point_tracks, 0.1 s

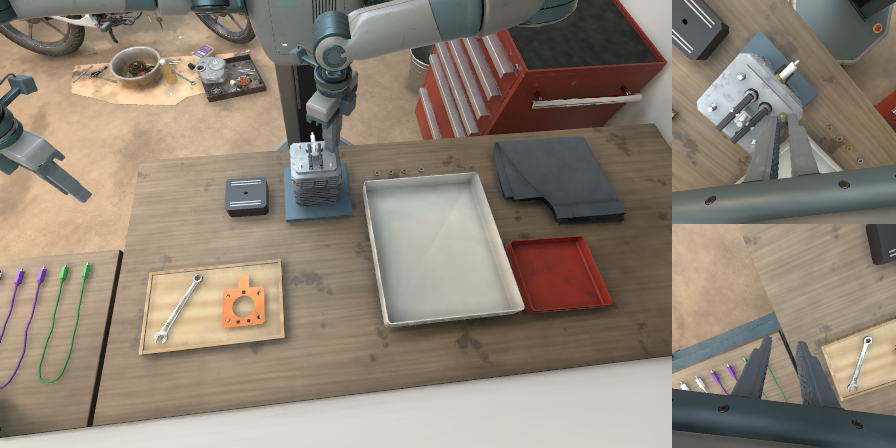R -526 -66 673, -2 44 90, 91 38 -16, 33. L -9 -191 793, -2 44 90, 49 -78 39, 12. Base. Camera 813, 2 -44 -90
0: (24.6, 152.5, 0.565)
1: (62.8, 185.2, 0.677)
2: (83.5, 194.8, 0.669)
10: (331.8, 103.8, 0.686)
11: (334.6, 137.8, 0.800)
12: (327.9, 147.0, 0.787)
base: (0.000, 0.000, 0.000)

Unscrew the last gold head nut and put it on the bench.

0: (24.7, 152.5, 0.565)
1: (62.8, 185.2, 0.677)
2: (83.5, 194.8, 0.669)
10: (332.0, 102.4, 0.687)
11: (331.4, 137.7, 0.799)
12: (331.6, 144.4, 0.790)
